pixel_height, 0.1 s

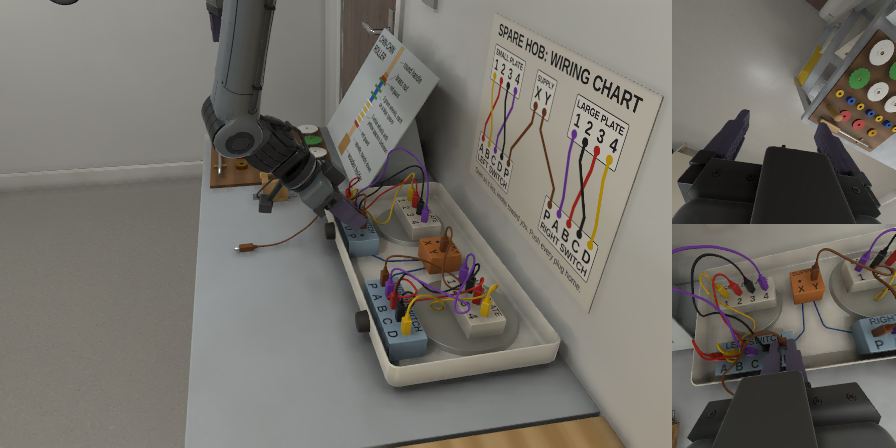R 39 500 803, 67 73 14, 20 0 -98, 11. L -295 374 1491, 0 100 0, 49 0 -87, 94. Base. Camera 589, 1 54 84, 100 -1 0

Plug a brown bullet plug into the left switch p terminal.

R354219087500500500489 B500500500
